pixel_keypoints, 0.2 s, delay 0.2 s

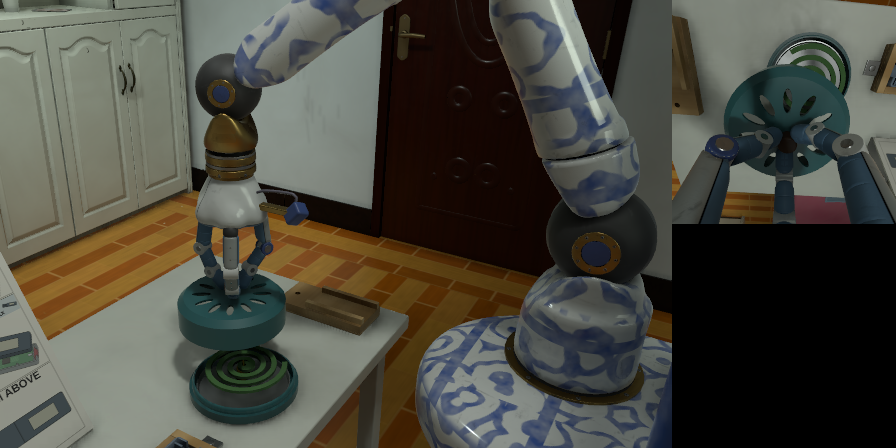R -132 75 806, -4 91 41, -81 21 -54, 12, tips 0 -11 146, 14 8 146, -13 8 146. Camera 529, 3 -91 -40

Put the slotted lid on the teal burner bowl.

R407507455416634453402641460t500517491i476488485m524489485
